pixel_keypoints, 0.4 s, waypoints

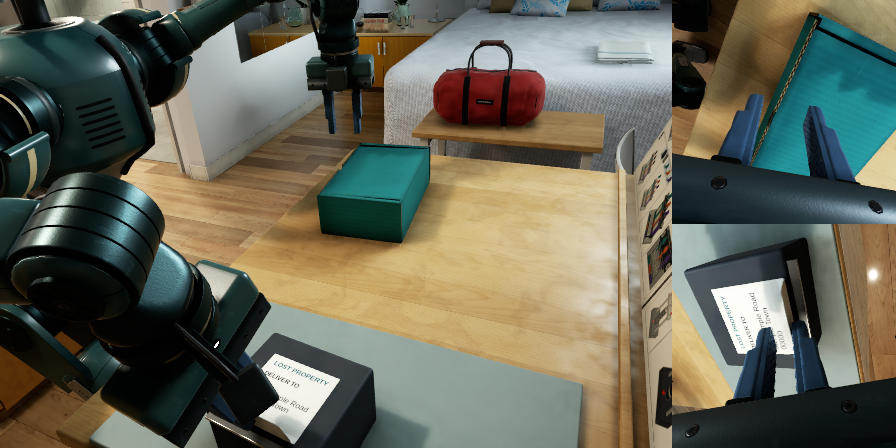R -73 146 412, 26 64 72, -45 74 -50, 15. L 16 -178 912, 8 86 51, 98 2 -20, 35. Base. Camera 450, -8 -86 -51

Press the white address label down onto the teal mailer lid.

R332670487413757481399792499 B500500500
